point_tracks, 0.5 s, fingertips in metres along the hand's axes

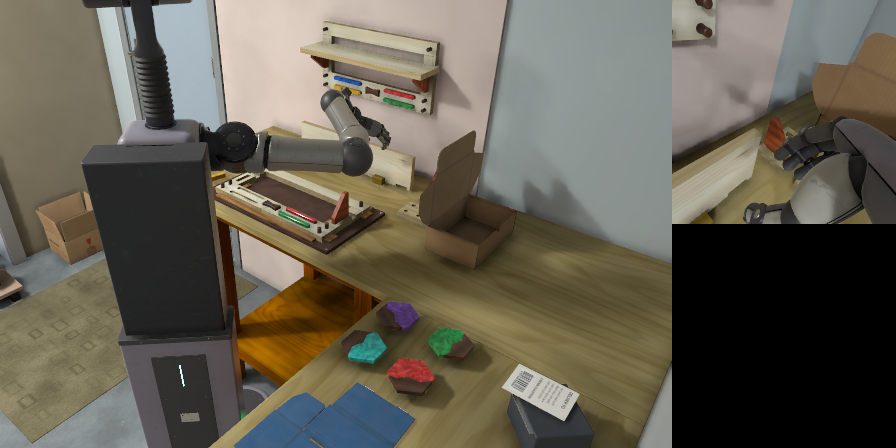R 123 -256 1668, 22 45 87, 92 20 -34, 44, tips 13 11 104, 18 68 105, 4 67 105, -10 68 102. Base. Camera 1728, 1 -85 -53
0: (368.7, 114.8, 1.564)
1: (365.7, 137.7, 1.678)
2: (385.4, 140.8, 1.657)
3 thumb: (0.013, 0.011, 0.104)
4 index: (0.018, 0.068, 0.105)
5 middle: (0.004, 0.067, 0.105)
6 ring: (-0.010, 0.068, 0.102)
base: (0.000, 0.000, 0.000)

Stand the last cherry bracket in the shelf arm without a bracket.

0: (409.8, 132.8, 1.569)
1: (406.6, 157.8, 1.678)
2: (425.2, 163.0, 1.647)
6 ring: (-0.010, 0.068, 0.103)
